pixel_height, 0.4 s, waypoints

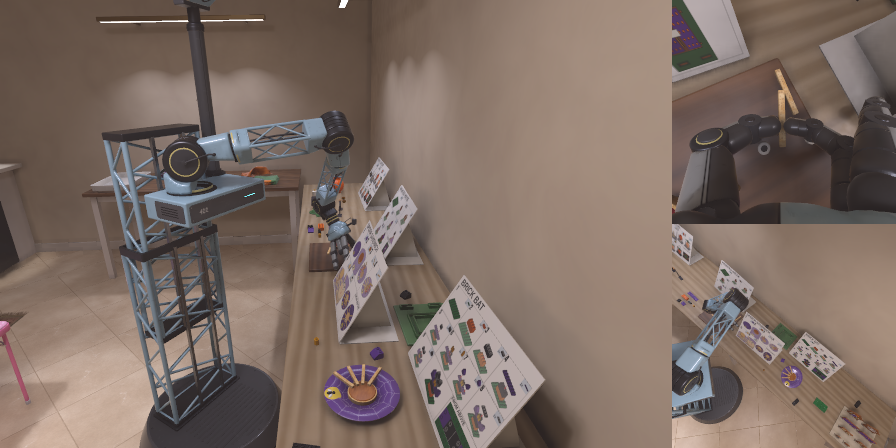R 62 750 1612, 46 81 -36, -47 -12 -88, 2, tips 0 -16 158, 30 109 169, 0 10 159, -30 113 167. Base. Camera 792, -1 34 94, 100 2 0

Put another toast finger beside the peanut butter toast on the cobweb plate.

R352252063500500500498t500502499i500506495m500498499r500502499
